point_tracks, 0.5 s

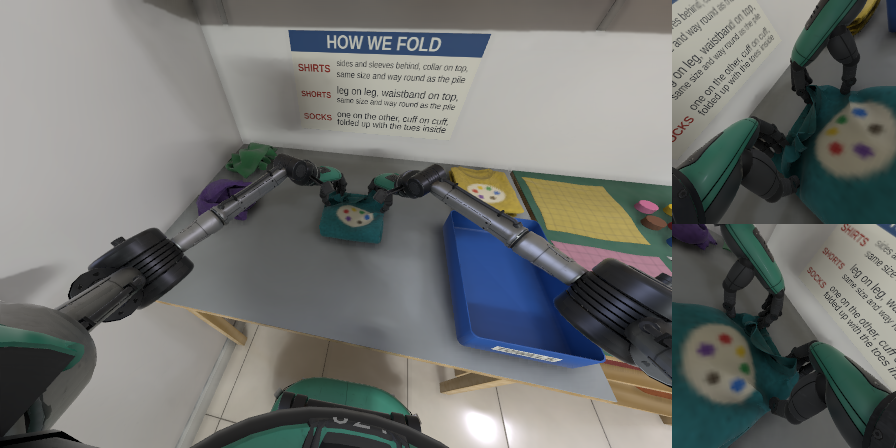R 131 -66 697, -4 54 84, -42 -77 47, 41, tips 15 19 124, 21 76 125, 4 74 125, -13 73 121, -28 75 109. L -4 -87 720, 12 56 82, -67 66 -35, 43, tips 15 -16 124, 21 -74 125, 4 -74 125, -12 -73 122, -27 -75 109. Base. Head 9 43. Camera 521, -2 -65 -76
0: (386.2, 174.2, 0.596)
1: (382.3, 209.2, 0.683)
2: (372.4, 195.0, 0.711)
3: (0.015, 0.019, 0.124)
4: (0.021, 0.076, 0.125)
5: (0.004, 0.074, 0.125)
6: (-0.013, 0.073, 0.121)
7: (-0.028, 0.075, 0.109)
10: (328.3, 167.4, 0.621)
11: (327.0, 202.1, 0.709)
12: (340.1, 190.1, 0.731)
13: (0.015, -0.016, 0.124)
14: (0.021, -0.074, 0.125)
15: (0.004, -0.074, 0.125)
16: (-0.012, -0.073, 0.122)
17: (-0.027, -0.075, 0.109)
base: (0.000, 0.000, 0.000)
head: (0.151, 0.751)

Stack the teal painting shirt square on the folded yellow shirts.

0: (386.2, 172.8, 0.600)
1: (382.2, 207.4, 0.688)
2: (372.6, 193.8, 0.715)
4: (0.021, 0.073, 0.125)
5: (0.004, 0.073, 0.125)
6: (-0.013, 0.074, 0.121)
7: (-0.028, 0.076, 0.109)
10: (328.8, 166.3, 0.626)
11: (329.1, 199.4, 0.716)
12: (339.1, 190.1, 0.733)
13: (0.016, -0.027, 0.123)
14: (0.021, -0.069, 0.125)
15: (0.004, -0.072, 0.125)
16: (-0.012, -0.069, 0.122)
17: (-0.027, -0.070, 0.109)
head: (0.149, 0.750)
